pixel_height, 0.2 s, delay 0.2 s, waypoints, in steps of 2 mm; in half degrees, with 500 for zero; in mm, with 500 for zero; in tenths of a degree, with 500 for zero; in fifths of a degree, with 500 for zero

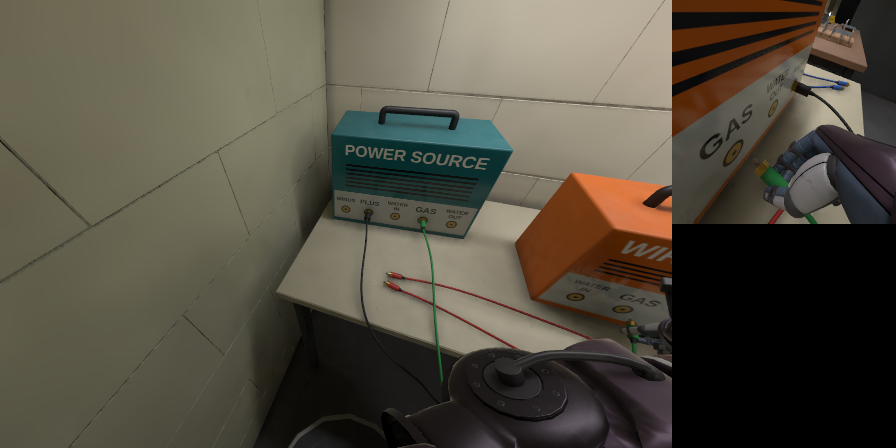R 642 506 189, -3 90 43, 94 17 -29, 10, tips 15 27 105, 19 50 105, 6 48 104, -9 36 47, -18 35 43. Base. Head -28 43. Camera 1360, 0 68 73, 100 0 0

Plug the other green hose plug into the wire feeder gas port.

R629330425500500500490t501521492i498489496m499492496r501498501l501499500 B500500501 E501500
